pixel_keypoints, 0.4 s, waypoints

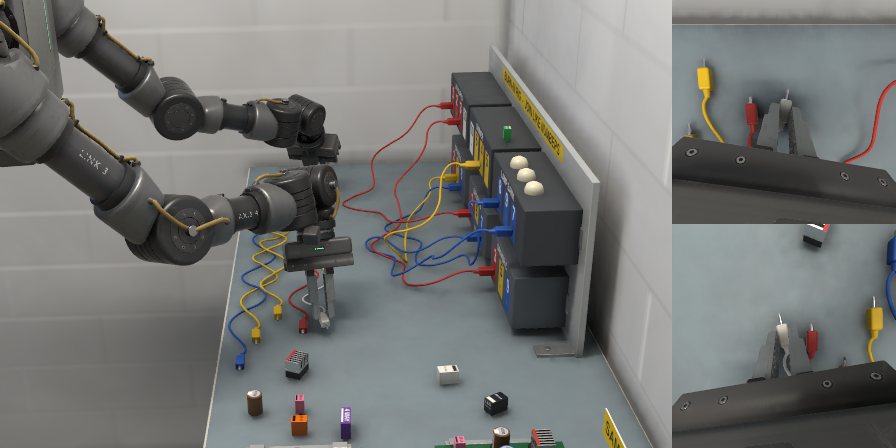R -21 146 1577, 10 99 3, -98 10 -18, 13. L -34 -120 2178, 17 53 83, 96 9 -25, 13. Base. Camera 813, -2 -91 -41

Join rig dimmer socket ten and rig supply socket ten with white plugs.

R472492485497594490487598486 L463325478486372478479370478 B500500500
